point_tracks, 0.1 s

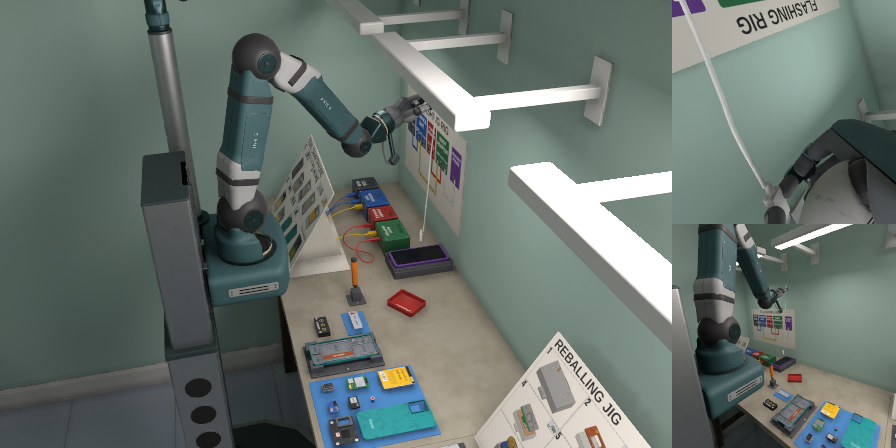R 252 -316 1582, 89 -33 -30, 9 -54 84, 5, tips 18 31 109, 18 56 110, 6 46 63. Base. Camera 1095, -3 -85 -52
0: (391.4, 114.7, 1.618)
1: (435.9, 98.3, 1.571)
2: (435.4, 94.6, 1.592)
3: (0.018, 0.031, 0.109)
4: (0.018, 0.056, 0.110)
5: (0.006, 0.046, 0.063)
base: (0.000, 0.000, 0.000)

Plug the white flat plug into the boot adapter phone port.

0: (401.3, 123.1, 1.573)
1: (446.8, 108.1, 1.517)
2: (447.3, 105.0, 1.533)
3: (0.018, 0.051, 0.096)
4: (0.025, 0.032, 0.088)
